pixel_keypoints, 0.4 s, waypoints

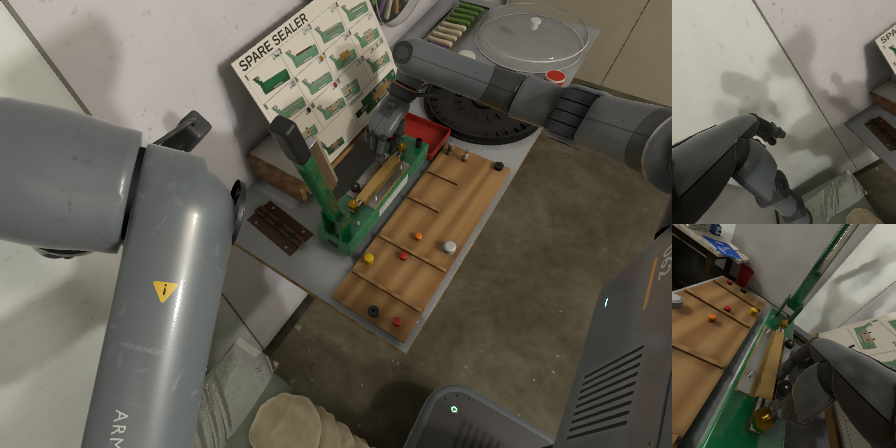R 122 -172 979, 4 59 81, -73 57 -38, 16, tips 16 24 123, 25 68 125, 6 44 75, -13 40 67. L -216 27 418, 7 55 83, 85 41 -34, 96, tips 17 13 122, 29 -106 123, 6 -107 125, -18 -107 121. Base. Camera 1660, -7 -55 -83

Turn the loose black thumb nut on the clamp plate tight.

R537334505539389502532398505t501501500i500498500m500500500r500500500 L215428504329577503256505503 B500500500
